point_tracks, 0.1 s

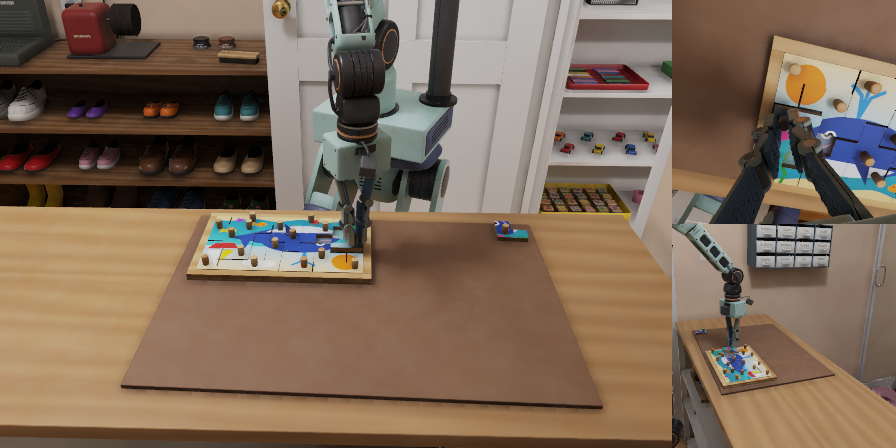R 33 13 1024, 0 84 54, -91 23 -36, 10. Base. Camera 618, 0 -84 -54
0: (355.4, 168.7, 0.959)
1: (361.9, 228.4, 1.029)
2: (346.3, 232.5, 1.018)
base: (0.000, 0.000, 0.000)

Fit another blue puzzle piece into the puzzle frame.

0: (355.9, 172.0, 0.962)
1: (359.7, 232.1, 1.030)
2: (349.4, 234.8, 1.023)
